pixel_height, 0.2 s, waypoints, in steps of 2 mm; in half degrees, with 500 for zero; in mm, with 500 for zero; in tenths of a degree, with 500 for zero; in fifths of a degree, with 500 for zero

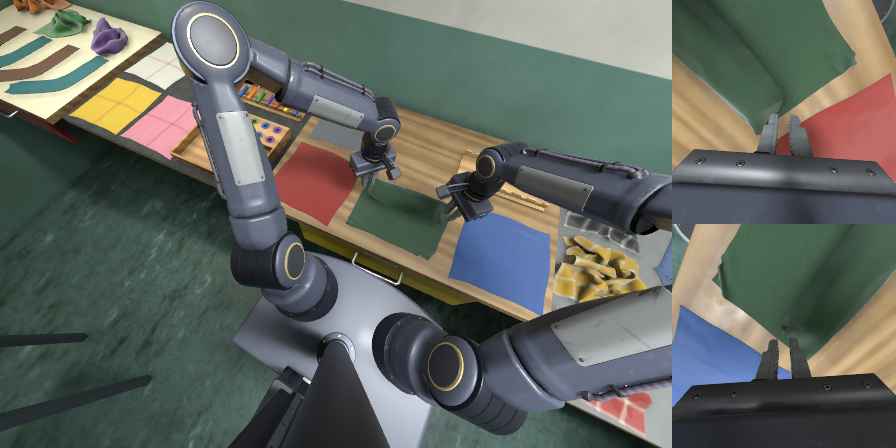R 320 578 285, 0 100 0, -29 0 96, 14. L 95 578 393, 0 100 -1, -94 0 -35, 14. Base. Head 30 66. Camera 1464, 0 92 40, 100 0 0

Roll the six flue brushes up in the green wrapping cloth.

R450212446500500500500 L367180445500500500500 B500500500
